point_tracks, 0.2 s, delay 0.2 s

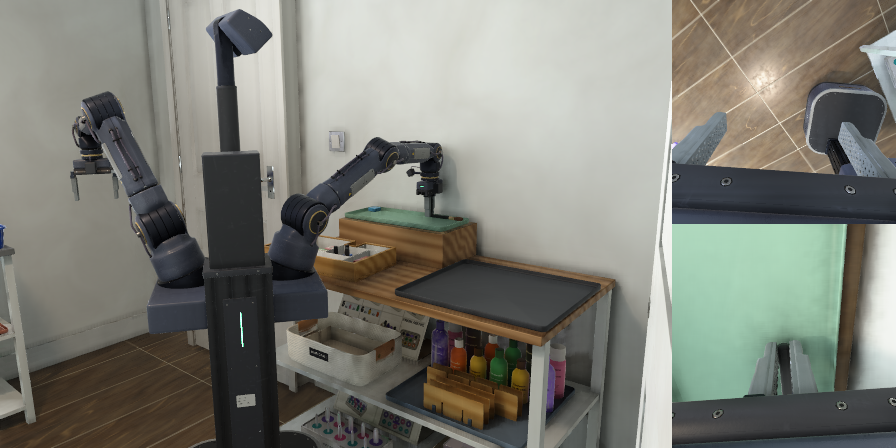R 343 -40 2071, 2 98 21, 64 -17 75, 11. L -781 -92 1840, 2 98 21, 98 -6 18, 110. Base. Camera 552, -2 -98 -21
0: (428.8, 179.6, 2.047)
1: (426.2, 212.8, 2.060)
2: (430.5, 211.4, 2.083)
10: (91.5, 158.1, 1.815)
11: (116.7, 193.9, 1.851)
12: (74.5, 196.0, 1.828)
base: (0.000, 0.000, 0.000)

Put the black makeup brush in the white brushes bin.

0: (428.6, 175.0, 2.043)
1: (426.3, 208.1, 2.059)
2: (430.0, 207.1, 2.078)
10: (91.5, 158.1, 1.815)
11: (116.6, 193.9, 1.851)
12: (74.5, 196.0, 1.828)
